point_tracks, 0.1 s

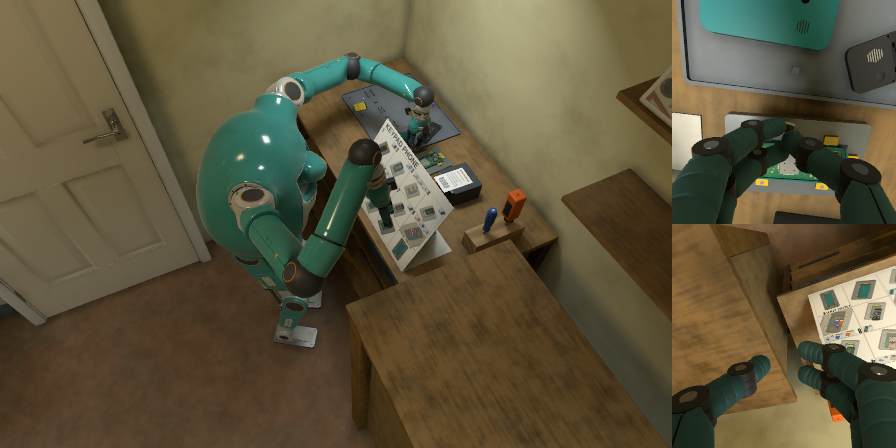R 131 -19 1283, 29 56 78, -12 -78 61, 22, tips 0 -20 145, 12 19 146, -12 19 147. L 303 -297 1905, 2 58 81, 88 -40 26, 0, tips 0 7 145, 12 -7 147, -12 -3 145. Base. Camera 2275, -3 -58 -82
0: (375.8, 186.4, 1.190)
1: (388.1, 222.0, 1.270)
2: (385.1, 209.2, 1.296)
3: (0.000, -0.020, 0.145)
4: (0.012, 0.019, 0.146)
5: (-0.012, 0.019, 0.147)
10: (419.0, 120.6, 1.807)
11: (417.6, 143.3, 1.907)
12: (413.1, 145.2, 1.902)
13: (0.000, 0.007, 0.145)
14: (0.012, -0.007, 0.147)
15: (-0.012, -0.003, 0.145)
base: (0.000, 0.000, 0.000)

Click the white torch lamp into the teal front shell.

0: (375.9, 186.5, 1.190)
1: (388.1, 222.2, 1.270)
2: (385.1, 209.3, 1.296)
3: (0.000, -0.020, 0.146)
10: (424.2, 121.1, 1.804)
11: (421.9, 143.5, 1.906)
12: (418.7, 146.4, 1.897)
13: (0.000, 0.001, 0.143)
14: (0.012, -0.001, 0.144)
15: (-0.012, 0.000, 0.144)
